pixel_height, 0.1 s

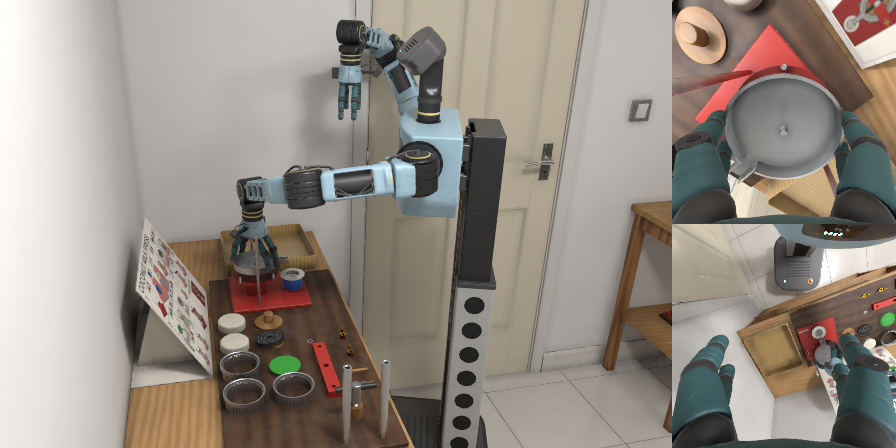R 45 441 1839, 0 100 0, -13 0 -99, 112, tips 19 -66 131, 19 66 131, -19 66 131, -19 -66 131. L -229 841 1652, 0 100 0, -85 0 53, 112, tips 18 66 131, 19 -66 130, -19 -66 130, -19 65 131. Base. Camera 967, 0 40 92, 100 -1 0

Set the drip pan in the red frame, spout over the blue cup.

R349109526 L254260122500500500489t499482505i501529506m501529506r501474505
